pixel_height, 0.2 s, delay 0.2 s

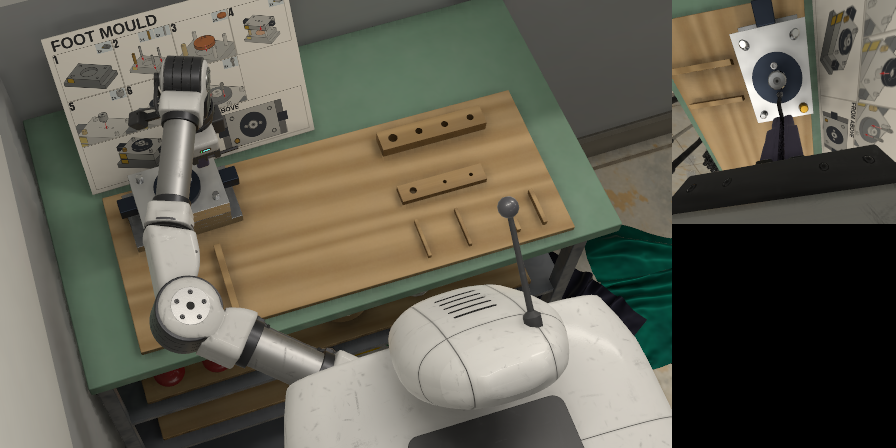R -216 1525 962, 0 100 2, -38 -1 93, 4. Base. Camera 1684, 0 88 48, 100 -1 0

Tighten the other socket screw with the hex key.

R200159150500500499496 B500500500
